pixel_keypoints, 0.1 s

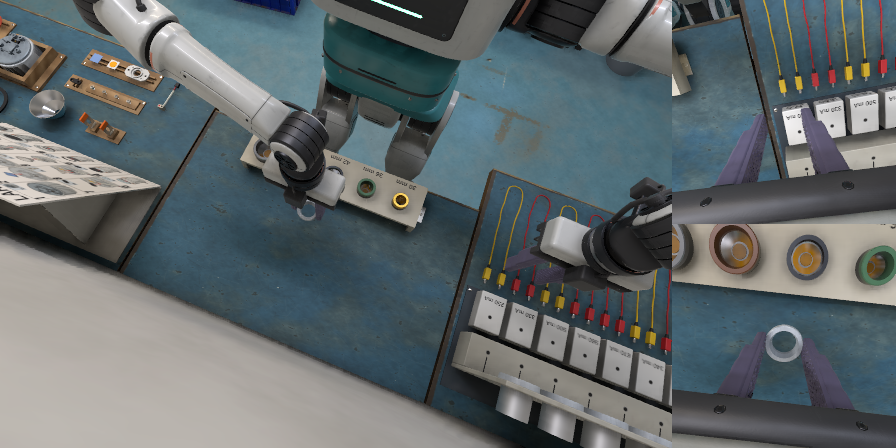R -58 -33 678, -4 29 96, 91 40 -8, 45. L 332 81 569, -4 28 96, 91 41 -9, 43. Base. Camera 720, 4 -28 -96

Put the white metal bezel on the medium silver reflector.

R483404506472436505495452506 L740549501
